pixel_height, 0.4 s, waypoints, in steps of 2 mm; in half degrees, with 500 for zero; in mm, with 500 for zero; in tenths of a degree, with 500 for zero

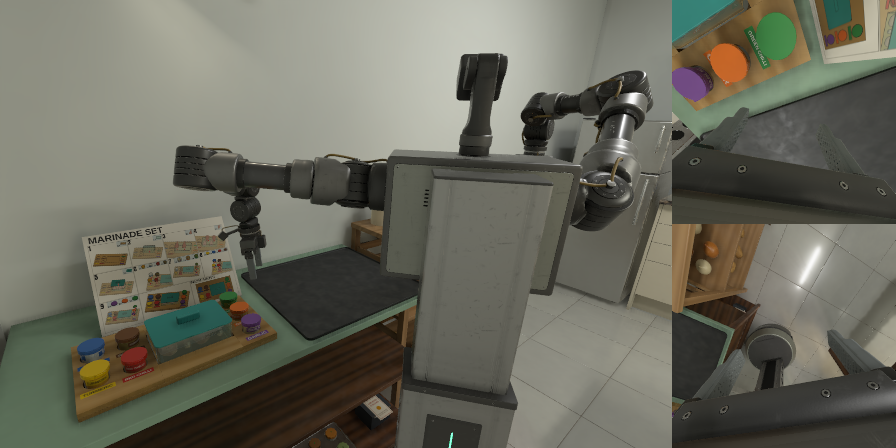R 684 223 1175, 0 100 0, 98 0 -22, 110. L -254 485 1023, 11 99 0, -4 0 100, 90. Base. Camera 1402, 1 30 95, 100 -3 0

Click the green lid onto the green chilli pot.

R526189589 L281262463500500511500 B500500500
